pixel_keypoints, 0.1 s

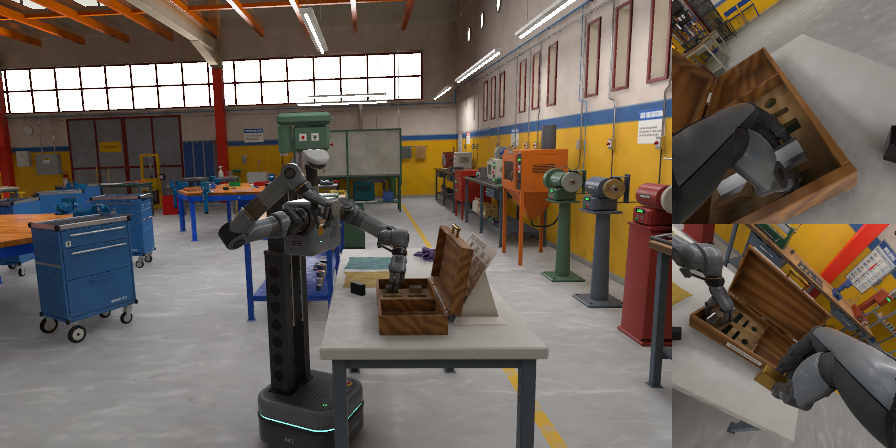R -51 3 1843, 3 99 14, 99 -1 -13, 8, tips 17 33 123, 24 58 125, 6 58 124, -14 43 56. L 237 266 2099, -12 97 19, 4 -18 98, 43, tips 17 -17 123, 26 -77 125, 6 -76 125, -13 -40 66. Base. Camera 1429, -3 -99 -15

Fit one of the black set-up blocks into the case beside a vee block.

R484452500483500500488500500t503524491i499485494m500489494r500500500 L559550500t500500500i500500500m500500500r500500500 B500500500
